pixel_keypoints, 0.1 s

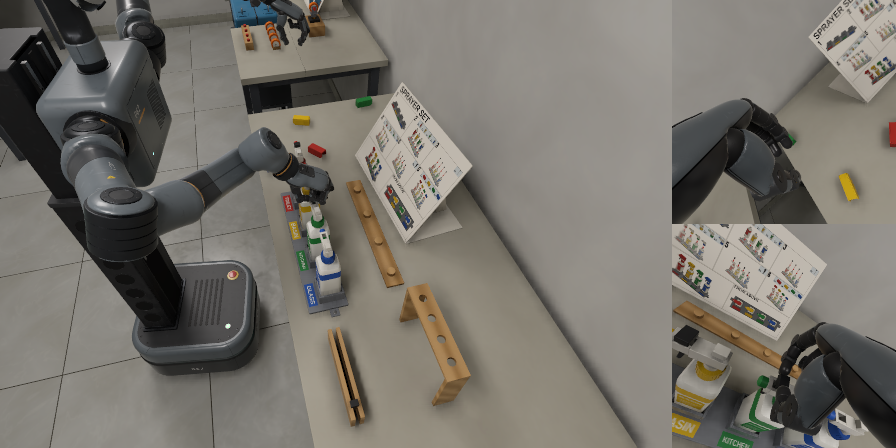R -55 -60 1033, 0 64 77, 99 -10 8, 6, tips 17 29 108, 25 58 109, 6 45 63, -14 43 57. L -141 -607 1349, -1 64 77, -100 6 -6, 28, tips 17 -24 123, 26 -69 124, 6 -69 124, -13 -40 67. Base. Camera 1720, 0 -65 -76

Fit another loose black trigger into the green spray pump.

R476414505475466505482466504t501505498i499494496m500500500r500500500 L454168500447225500465225500t500500500i500500501r500500500 B500500500
